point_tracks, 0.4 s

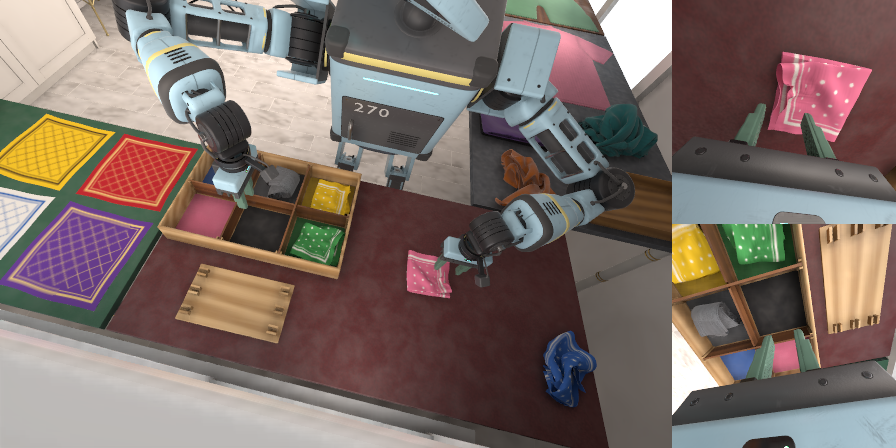R -211 -63 705, -8 52 85, -23 82 -52, 29. L 311 121 837, -13 50 86, -97 -23 -1, 50. Base. Camera 793, 9 -51 -86
0: (233.8, 160.6, 0.602)
1: (248.6, 188.2, 0.717)
2: (240.6, 204.4, 0.692)
10: (469.5, 248.3, 0.734)
11: (435.2, 263.8, 0.837)
12: (459.7, 269.7, 0.837)
base: (0.000, 0.000, 0.000)

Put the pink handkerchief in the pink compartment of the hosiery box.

0: (233.9, 160.5, 0.602)
1: (248.6, 188.2, 0.717)
2: (240.6, 204.4, 0.692)
10: (464.6, 251.6, 0.754)
11: (431.6, 266.3, 0.857)
12: (455.5, 272.1, 0.858)
